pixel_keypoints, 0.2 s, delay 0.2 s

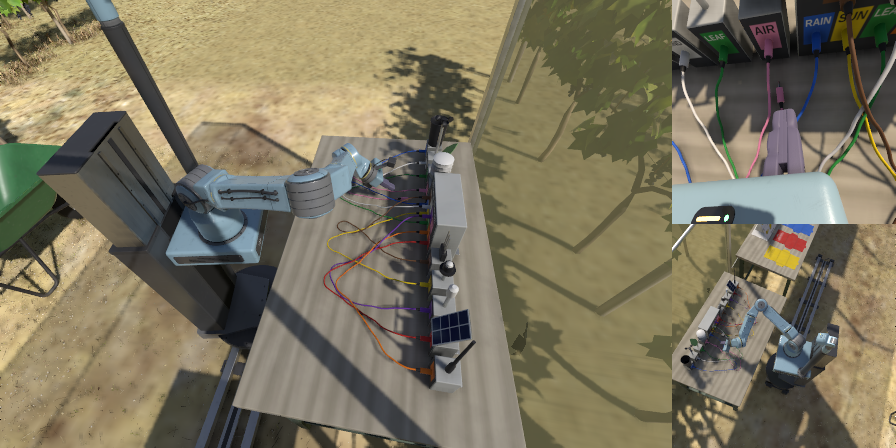R 190 -130 1036, 81 39 44, -3 77 -63, 0. Camera 812, -6 -63 -77

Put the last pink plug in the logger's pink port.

R540424516565446513566452514
